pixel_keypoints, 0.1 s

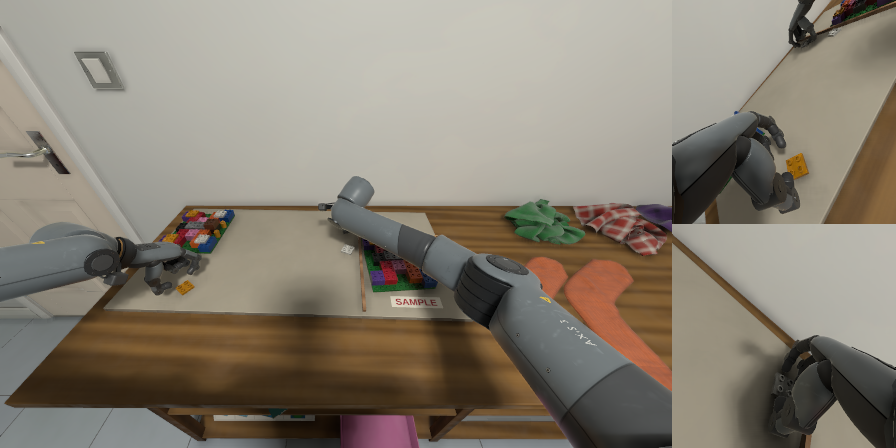R 24 3 799, -2 76 65, -9 -65 75, 22, tips 17 20 108, 26 73 109, 6 44 75, -13 40 66. L -385 137 581, 0 79 61, -44 55 -71, 21, tips 17 -20 107, 26 -73 109, 6 -44 75, -13 -40 67. Base. Head 3 38. Camera 505, 0 -79 -61

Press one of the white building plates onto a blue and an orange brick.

R507456500507505505505495495t500505500i500495500m500500499r500500500 Lt500500500i500500499m500500500r500500499 B500500500
